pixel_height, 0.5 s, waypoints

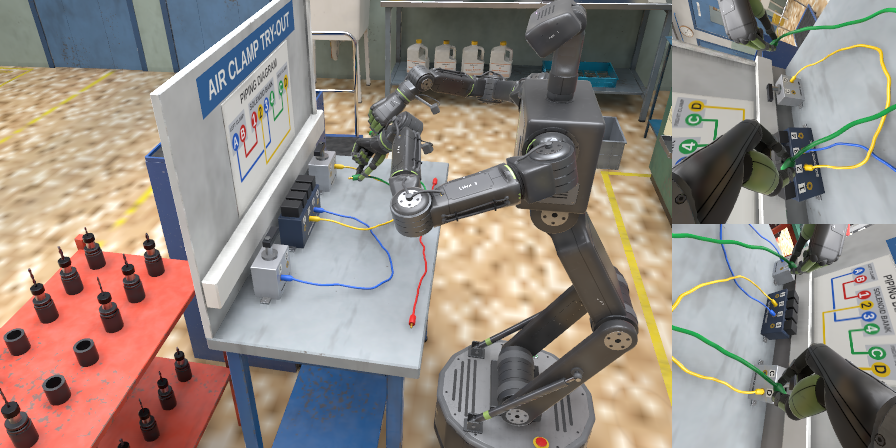R 94 796 1721, -41 83 37, -67 1 -74, 2, tips 16 34 124, 16 57 126, 6 45 62, -10 43 56, -22 41 51. L 34 795 1446, -54 83 -17, 28 -2 -96, 2, tips 15 -35 124, 16 -58 125, 7 -45 63, -10 -43 56, -22 -42 51. Base. Camera 996, -2 55 83, 100 4 0

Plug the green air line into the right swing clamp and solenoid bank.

R355153135499463500498t504532486i507469484r500500500l501500501 L342182134501537500498t505469486i506530485m500500500r500500500l501501501 B500500500
